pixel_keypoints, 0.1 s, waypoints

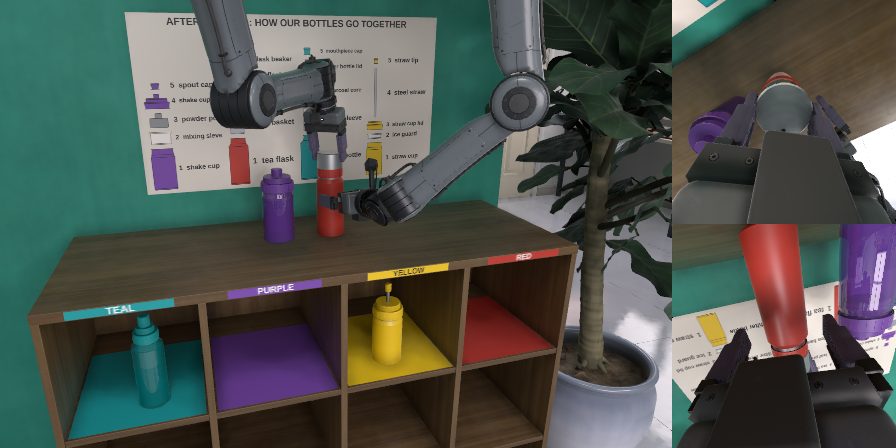R 13 -68 1271, -46 -14 88, -88 16 -44, 94. L -17 -178 1292, 11 84 54, 93 11 -36, 65. Base. Camera 1354, 0 -95 -32

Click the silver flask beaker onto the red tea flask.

R528466499523455499484463499 L487328499506395500479392497 B501500500
